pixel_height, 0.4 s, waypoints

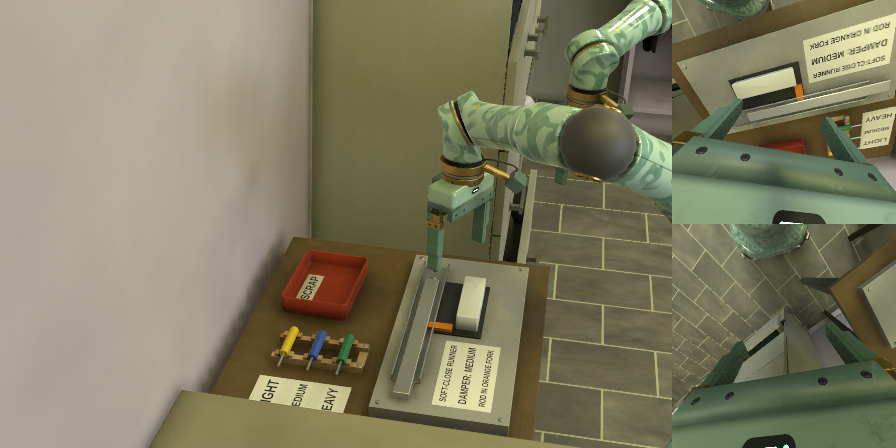R 448 833 1831, 0 100 0, -64 0 -77, 110. L 201 830 1515, 0 100 0, -64 0 -77, 110. Base. Camera 981, 1 46 89, 100 -2 0

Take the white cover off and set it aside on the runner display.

R578166149500500500500 L457247153500500500500 B502502495
